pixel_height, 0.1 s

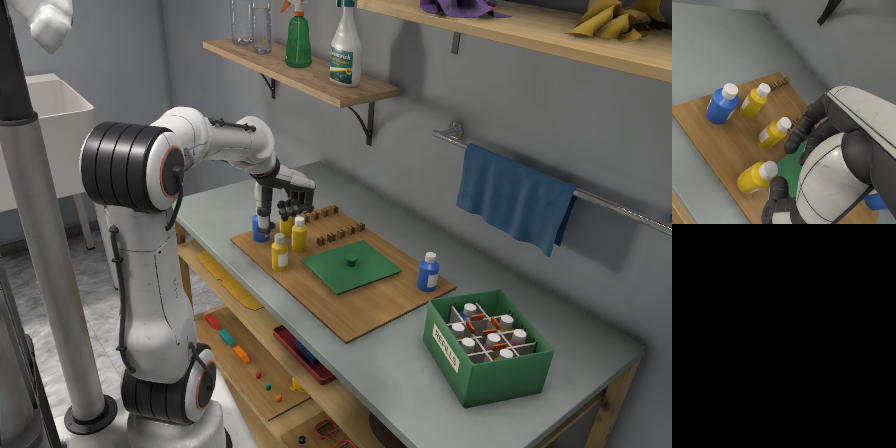R -108 657 1132, 0 100 0, 49 0 87, 20, tips 24 37 155, 24 95 156, 9 62 105, -14 57 94, -30 55 85. Base. Camera 787, 2 50 87, 100 -4 0

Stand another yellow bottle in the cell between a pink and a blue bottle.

R280233107500500500493t500505500i500495500m500500500r500500500l500500500 B500500500
